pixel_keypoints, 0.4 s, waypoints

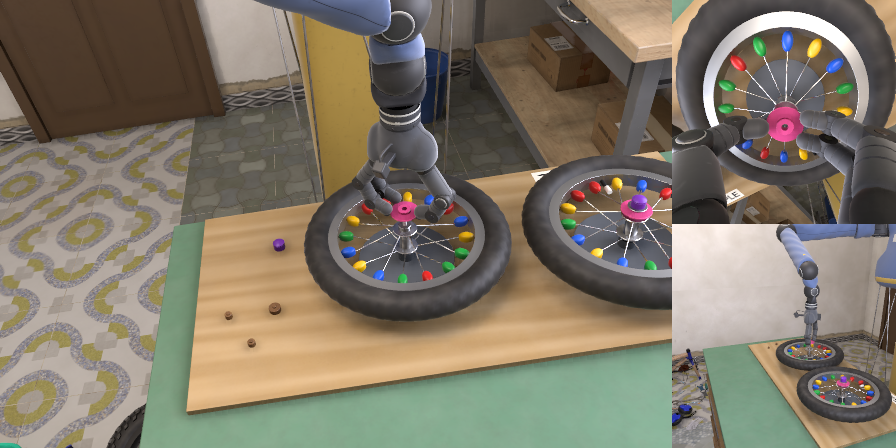R 115 -21 983, 12 73 67, -84 -28 46, 34, tips 0 -29 158, 15 28 160, -15 26 159. Camera 789, -11 -73 -67

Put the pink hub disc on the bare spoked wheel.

R565398504578489508558479501t500502499i500498500m500498499
